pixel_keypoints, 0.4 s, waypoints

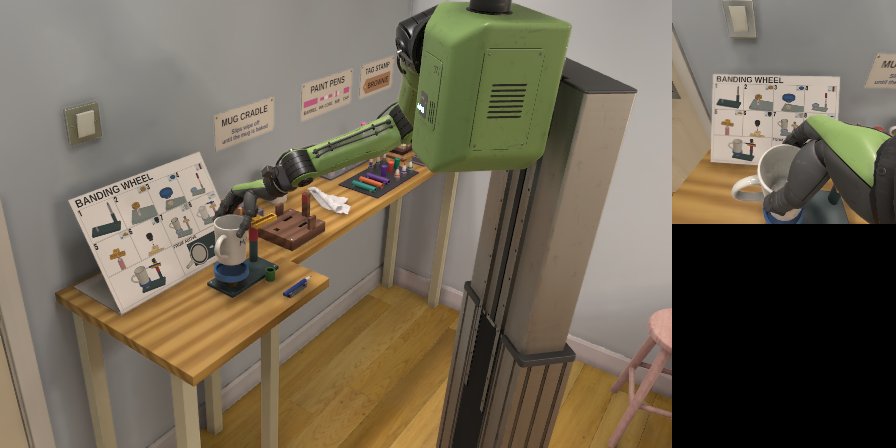R -251 3 1483, -45 89 7, -68 -39 62, 75, tips 16 5 125, 21 97 127, 4 93 126, -13 91 121. Base. Camera 892, 5 -88 -47

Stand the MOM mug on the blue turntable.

R415442503403519507384500500t500519499i500494501m501486499r500500500 B500500500
